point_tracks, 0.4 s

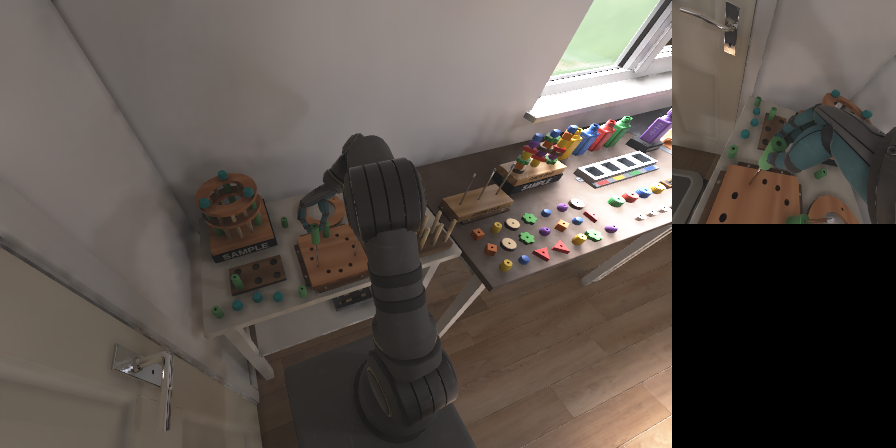R -55 8 693, -1 87 49, -100 -1 -1, 14, tips 13 24 105, 20 51 105, 5 51 105. Base. Camera 743, 0 -64 -76
0: (311.7, 181.0, 0.634)
1: (320.0, 226.0, 0.693)
2: (306.5, 225.9, 0.693)
3: (0.013, 0.024, 0.105)
4: (0.020, 0.051, 0.105)
5: (0.005, 0.051, 0.105)
base: (0.000, 0.000, 0.000)

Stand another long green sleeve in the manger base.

0: (313.4, 204.4, 0.693)
1: (318.5, 243.9, 0.752)
2: (311.0, 243.9, 0.752)
3: (0.015, 0.035, 0.102)
4: (0.019, 0.043, 0.103)
5: (0.005, 0.048, 0.104)
